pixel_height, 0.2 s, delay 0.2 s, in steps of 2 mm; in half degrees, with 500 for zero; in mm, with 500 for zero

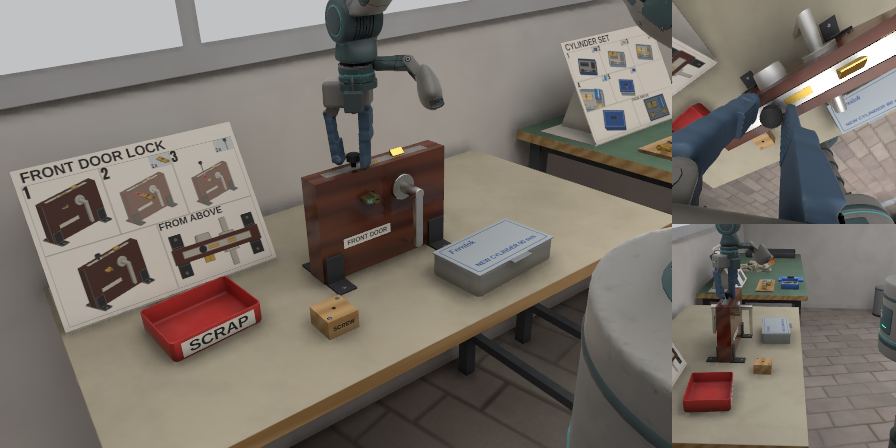R 20 373 1022, 0 100 0, 97 0 -24, 31. Camera 1379, -3 44 90, 100 7 0

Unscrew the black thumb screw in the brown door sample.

R355161503499616500500
